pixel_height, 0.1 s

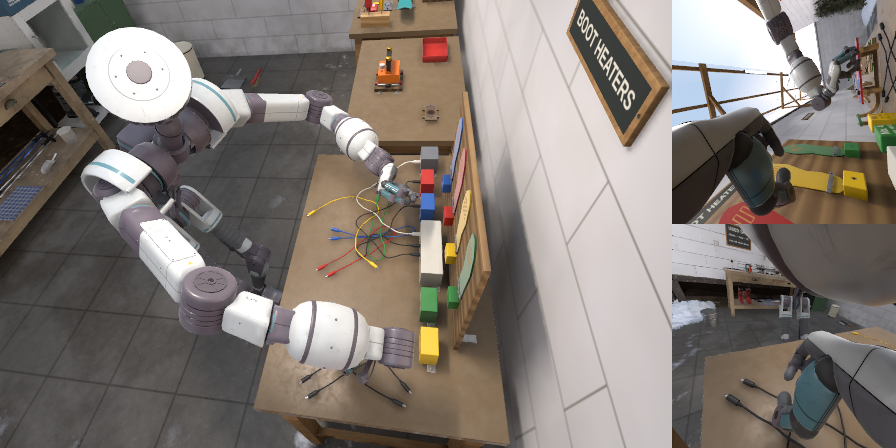R -124 1038 339, -36 92 -17, -63 -10 77, 11, tips 24 36 133, 26 80 135, 9 55 93. L 141 872 763, 72 6 -69, 54 58 61, 11, tips 24 -36 133, 26 -80 136, 9 -54 93. Base. Camera 1127, -9 78 62, 99 11 0

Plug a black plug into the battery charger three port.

R324373068503516503500t500500500i500500500m500500500 L412201254500500500501t500500500i500500500m500500500 B500500500
